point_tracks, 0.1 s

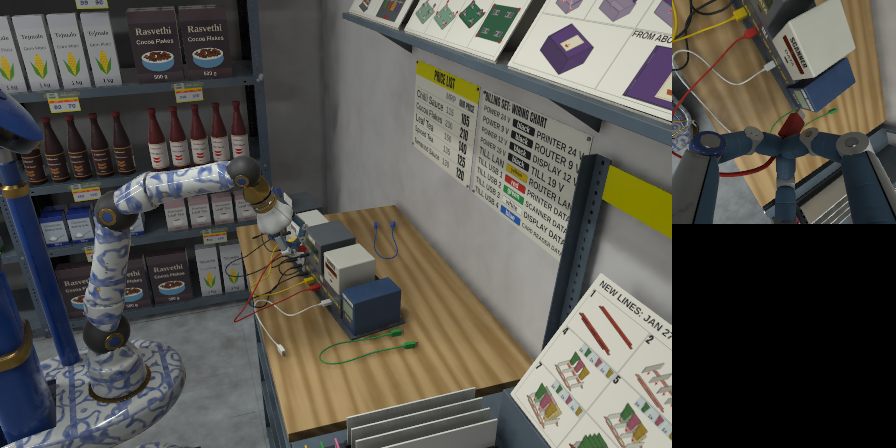R -102 61 1329, 41 70 59, 78 6 -62, 0, tips 0 -10 133, 5 2 131, -7 6 134. Base. Camera 1790, -2 -89 -46
0: (271.2, 213.3, 1.259)
1: (291.1, 247.1, 1.335)
2: (297.1, 247.9, 1.323)
3: (0.000, -0.010, 0.133)
4: (0.005, 0.002, 0.131)
5: (-0.007, 0.006, 0.134)
base: (0.000, 0.000, 0.000)

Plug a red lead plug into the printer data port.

0: (268.5, 205.0, 1.265)
1: (288.5, 239.2, 1.341)
2: (294.4, 239.9, 1.329)
3: (0.000, -0.003, 0.129)
4: (-0.002, -0.001, 0.126)
5: (0.003, -0.002, 0.125)
